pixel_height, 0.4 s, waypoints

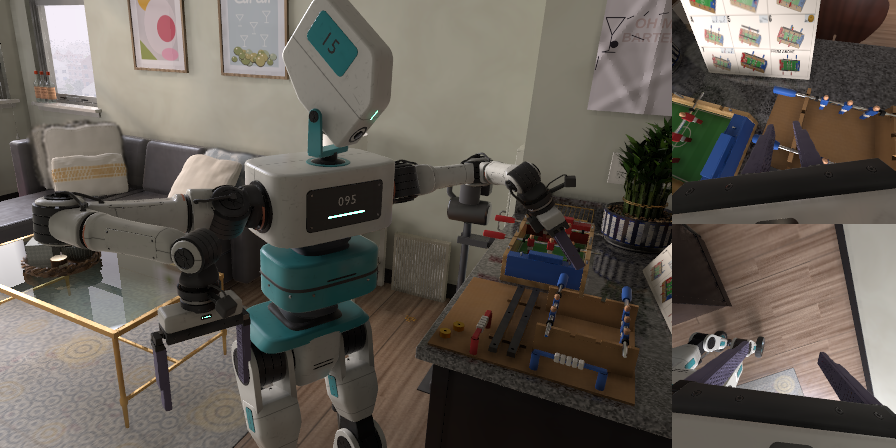R -214 577 751, 0 100 0, -83 0 -56, 128. L 609 503 1177, 60 80 -4, -7 1 -100, 34. Base. Camera 655, 1 34 94, 100 -2 0

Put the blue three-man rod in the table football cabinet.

R206386078500500500500 L598269150499445504500 B500500500
